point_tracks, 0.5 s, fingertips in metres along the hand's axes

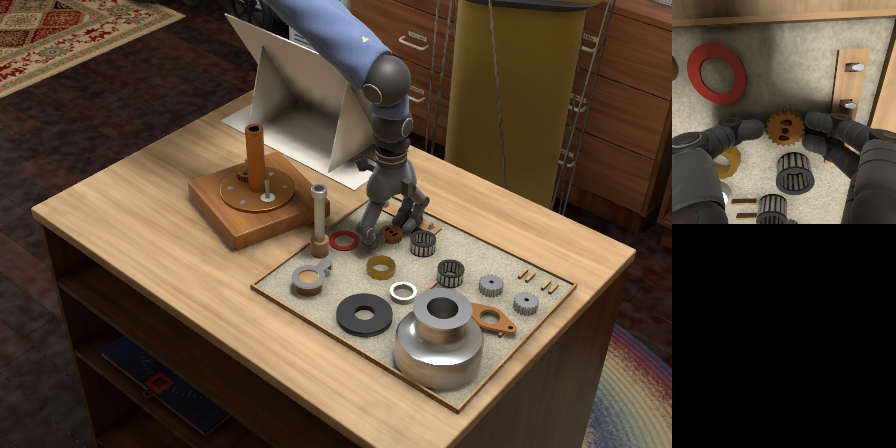R 110 24 1844, 3 80 60, 72 -43 55, 46, tips 0 -35 159, 15 34 160, -15 34 160. Base. Camera 1175, 0 -78 -62
0: (390.1, 185.3, 1.772)
1: (378.4, 242.1, 1.826)
2: (400.9, 227.6, 1.862)
3 thumb: (0.000, -0.035, 0.159)
4 index: (0.015, 0.034, 0.160)
5 middle: (-0.015, 0.034, 0.160)
base: (0.000, 0.000, 0.000)

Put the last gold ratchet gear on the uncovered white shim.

0: (390.0, 185.9, 1.773)
1: (381.8, 240.4, 1.832)
2: (397.4, 230.4, 1.857)
3 thumb: (0.000, -0.025, 0.159)
4 index: (0.015, 0.024, 0.160)
5 middle: (-0.015, 0.024, 0.160)
